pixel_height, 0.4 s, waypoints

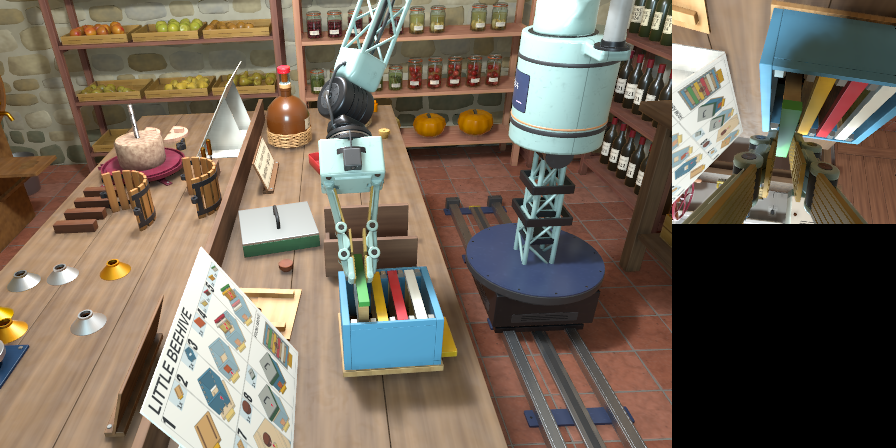R 20 534 757, 4 62 -78, 100 0 5, 16. Base. Camera 706, -2 50 86, 100 4 0

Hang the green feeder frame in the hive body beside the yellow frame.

R359282139500501500493 B500500500
